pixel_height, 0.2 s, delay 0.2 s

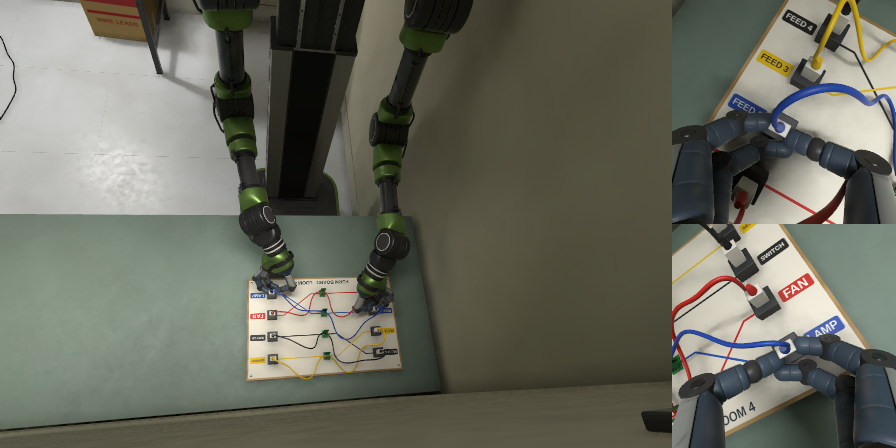R 22 1129 295, -4 83 -55, -93 18 33, 0, tips 0 -8 129, 12 16 132, -12 -2 127. L 317 1133 258, 24 86 -44, -87 0 -49, 0, tips 0 8 126, 12 -17 131, -12 1 125. Base. Camera 1162, 16 89 42, 98 -18 0

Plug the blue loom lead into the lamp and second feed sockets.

R273291033500500500500t500511495i500476481m500496496 L372309030501501500500t500487491i500519491m500504498 B500500500
